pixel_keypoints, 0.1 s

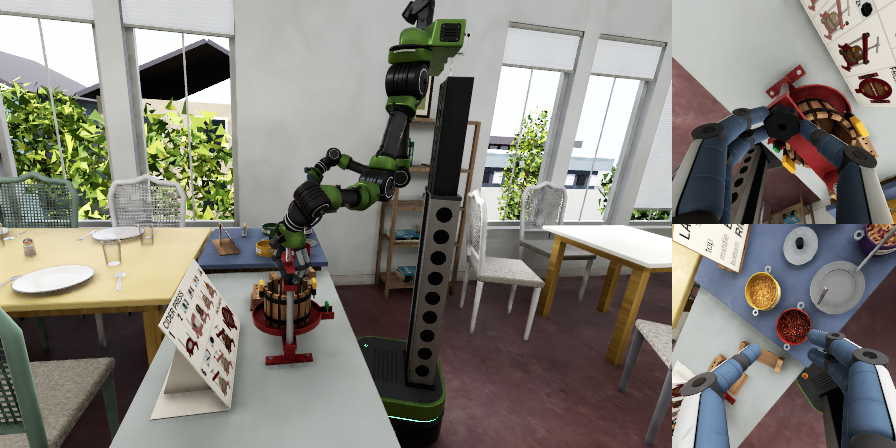R -146 -136 1664, -40 88 28, 60 2 80, 51, tips 0 -35 145, 12 34 147, -12 34 147. L -126 143 931, -3 96 26, -85 -16 50, 29, tips 0 23 144, 12 -24 146, -12 -21 146. Base. Camera 1386, 5 -96 -27

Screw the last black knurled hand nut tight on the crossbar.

R479425500t500500500i500500500m500500500 L455514499451572498458578498t500468484i500527490m500525489 B500500500
